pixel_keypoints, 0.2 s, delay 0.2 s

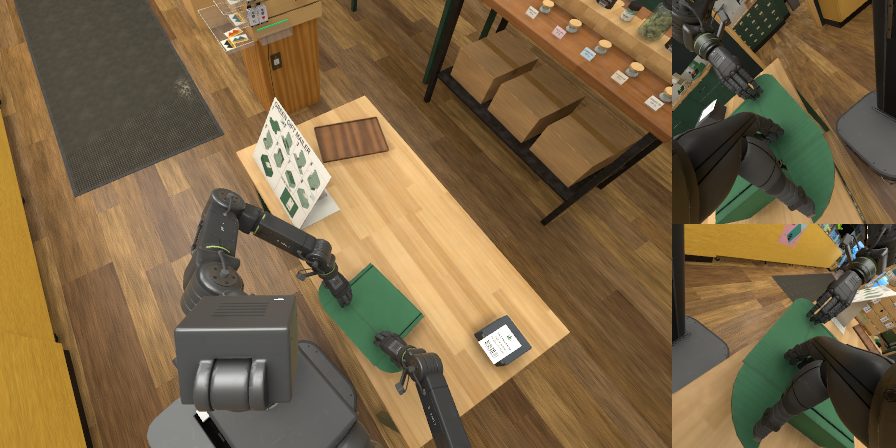R 159 399 1060, 4 50 87, -67 -63 39, 81, tips 13 -11 103, 18 89 104, 3 89 106, -11 90 102, -23 88 86. L -8 231 1138, -7 39 92, -67 -70 24, 81, tips 13 11 103, 18 -89 104, 3 -89 105, -11 -90 102, -23 -85 87. Base. Camera 1219, 1 -44 -90

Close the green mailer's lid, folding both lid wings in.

R559696501559712519539677498t500499500i500500500m500501500r500500500l500500500 L492587518486592517506623500t500500500i500500500m500500500r500500500l499497498 B500500500
